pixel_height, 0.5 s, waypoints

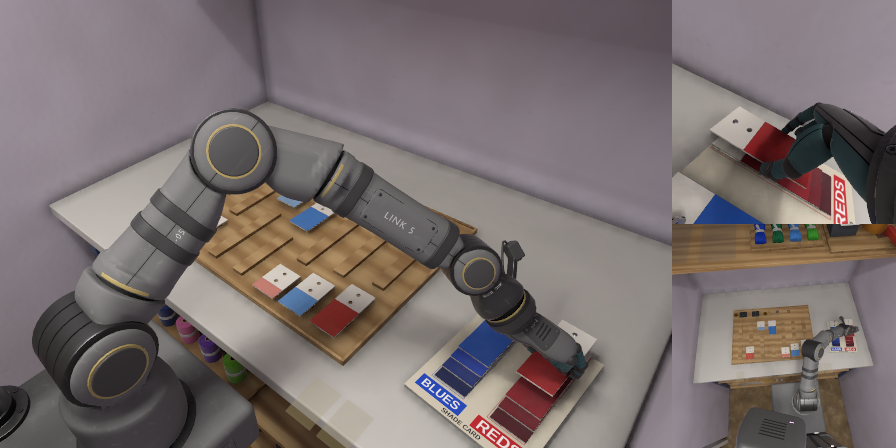R 283 593 431, 28 93 25, 69 -1 -73, 33, tips 13 8 105, 13 69 105, 5 38 52. Base. Camera 651, -2 62 79, 100 4 0

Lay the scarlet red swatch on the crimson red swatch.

R553361055500498499485t501516498i501484498m500499501 B500500500
